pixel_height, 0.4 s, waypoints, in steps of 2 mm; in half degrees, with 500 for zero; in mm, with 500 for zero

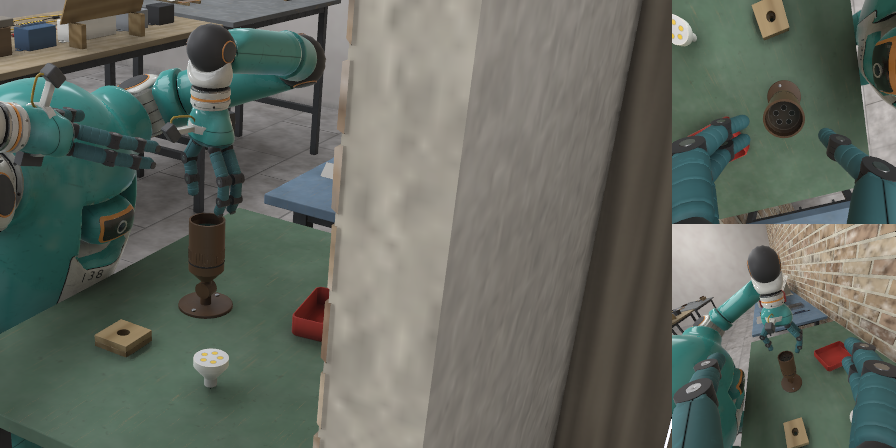R -274 370 1143, 57 25 78, 78 13 -61, 126, tips 0 -75 146, 12 74 147, -12 74 147. L -163 519 1325, 0 100 0, -64 0 76, 75, tips 0 47 145, 12 -46 146, -12 -46 146. Camera 1563, 3 38 92, 100 -7 0

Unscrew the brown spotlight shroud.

R109134597 L207201517500500500493t500495500i500505500m500505500
